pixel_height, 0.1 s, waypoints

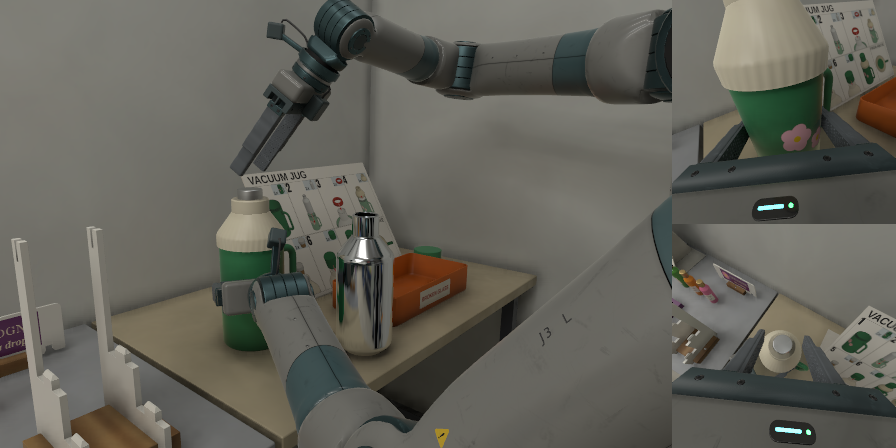R -139 75 830, -58 79 19, 31 0 95, 69. L -150 296 851, -32 24 92, 95 0 32, 109. Camera 387, 0 21 98, 100 0 0

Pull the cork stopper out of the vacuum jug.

R247174293500500500497 L250286091501500500490
